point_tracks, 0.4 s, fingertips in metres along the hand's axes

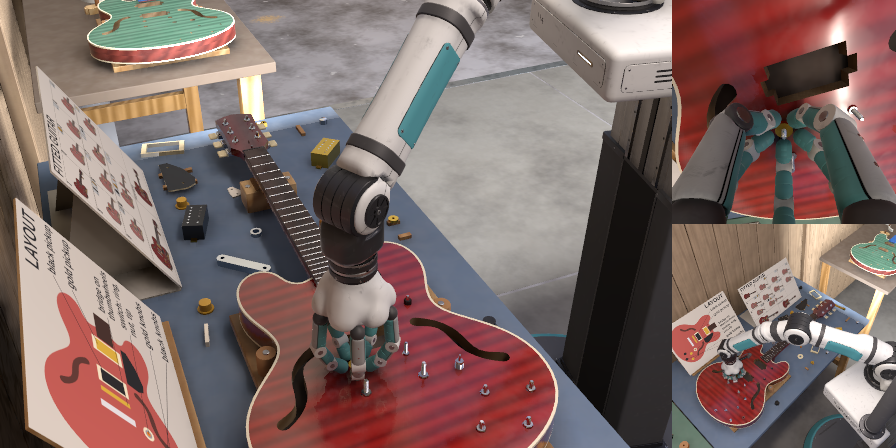R 26 180 1016, 3 82 57, 64 42 -64, 21, tips 0 -19 147, 18 -6 146, 11 15 147, -11 15 147, -18 -6 146. Base. Camera 802, -3 -83 -56
0: (352.7, 288.1, 0.948)
1: (344.5, 350.1, 1.030)
2: (364.8, 366.4, 1.003)
3 thumb: (0.000, -0.019, 0.147)
4 index: (0.018, -0.006, 0.146)
5 middle: (0.011, 0.015, 0.147)
6 ring: (-0.011, 0.015, 0.147)
7 little: (-0.018, -0.006, 0.146)
base: (0.000, 0.000, 0.000)

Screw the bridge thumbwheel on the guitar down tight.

0: (353.1, 287.6, 0.949)
1: (347.7, 350.9, 1.028)
2: (361.8, 365.1, 1.005)
3 thumb: (0.000, -0.014, 0.147)
4 index: (0.014, -0.005, 0.146)
5 middle: (0.008, 0.011, 0.147)
6 ring: (-0.008, 0.011, 0.147)
7 little: (-0.014, -0.005, 0.147)
